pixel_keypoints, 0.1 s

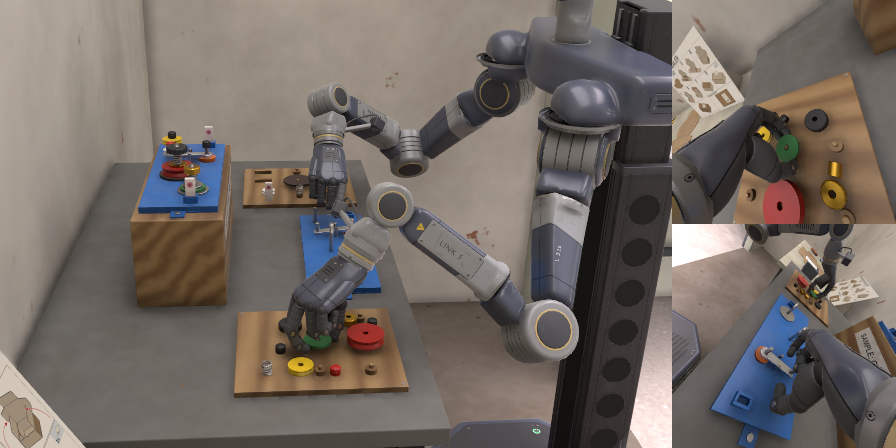R -3 -19 1689, -5 94 33, 7 33 -94, 29, tips 15 17 107, 16 78 108, 6 44 70, -10 41 61, -21 39 55. L -29 177 1291, -1 92 40, 87 -19 46, 38, tips 15 -19 124, 24 -72 125, 6 -72 125, -10 -40 65, -22 -39 59. Base. Camera 693, 2 -92 -40

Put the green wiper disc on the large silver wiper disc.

R496388511495468513493480510t501498500i500501500m500499503r500501503l500500501 L481560498493660495469670501t501486497i499506499m500506499r500500497l501500498 B500500500
